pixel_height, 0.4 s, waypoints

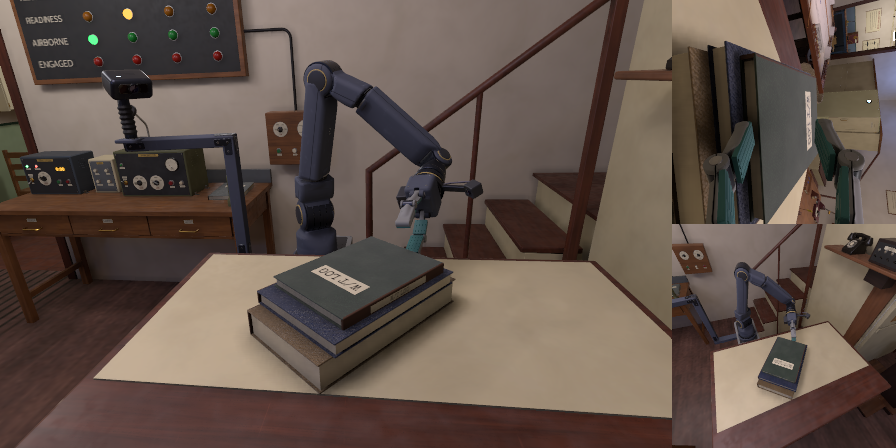R 116 261 616, -39 37 -85, -31 -92 -26, 54. Camera 371, -1 36 93, 100 4 0

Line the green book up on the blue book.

R407234111501500499499
